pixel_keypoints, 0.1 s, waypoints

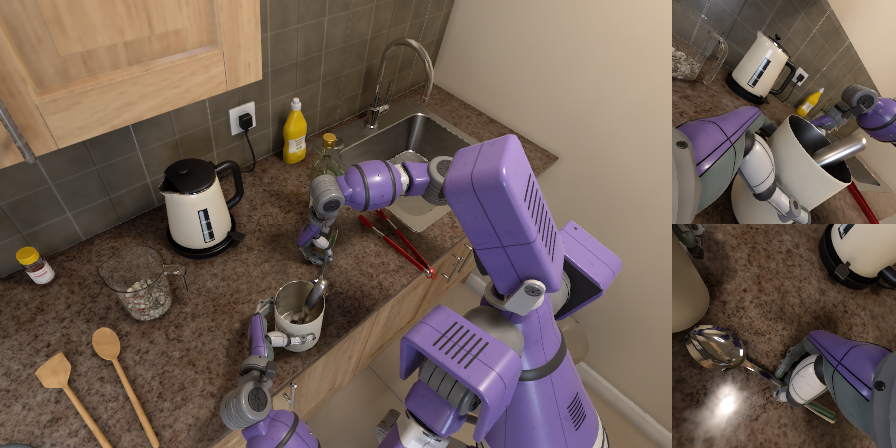R -30 91 1074, 44 67 60, -87 16 46, 12, tips 15 34 124, 24 61 125, 7 60 126, -10 40 66. L -96 199 893, 67 -25 70, 67 61 -42, 96, tips 15 20 118, 21 -98 126, 4 -99 126, -13 -98 121. Camera 894, 10 -65 -76

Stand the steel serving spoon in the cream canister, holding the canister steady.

R467506503492550505485552501t500501499i500495500m500493500r500500500 L411668499471659501441607498t500496501i499504501m500500500r500498500
